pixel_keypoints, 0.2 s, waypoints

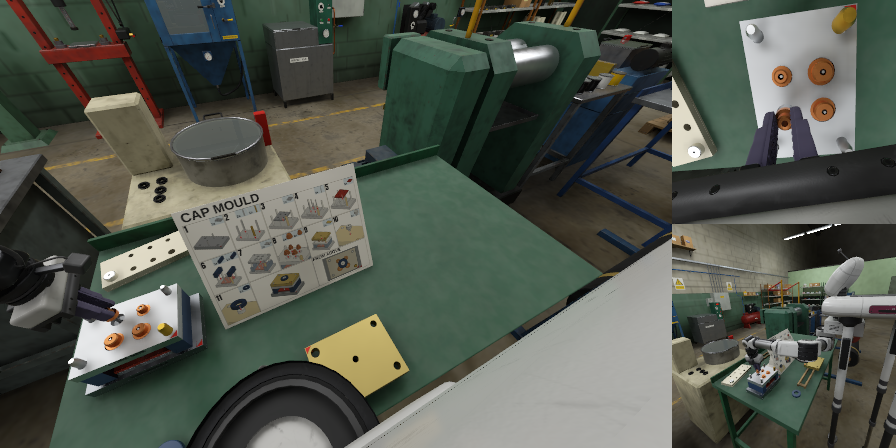R -457 169 473, 17 59 79, 52 63 -58, 16. Base. Head -26 47. Camera 605, 0 -68 -73

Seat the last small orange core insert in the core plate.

R206596523274624509273636528 B500500500
